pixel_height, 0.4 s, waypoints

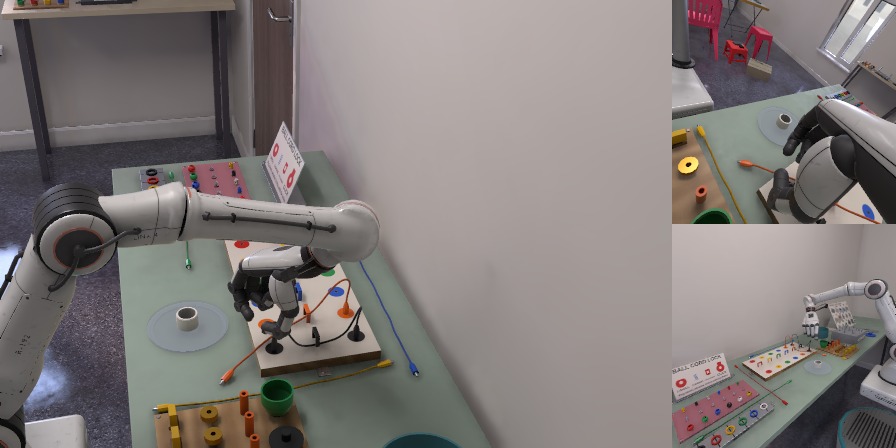R -103 895 1077, -16 98 -9, -74 -6 68, 12, tips 24 43 154, 25 90 156, 9 62 105, -14 57 94, -31 56 84. Base. Camera 1002, 2 53 85, 100 -4 0

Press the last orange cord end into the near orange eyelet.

R254355041491495499499t500500500i500499500m500500500r500500500l501500499 B500500500
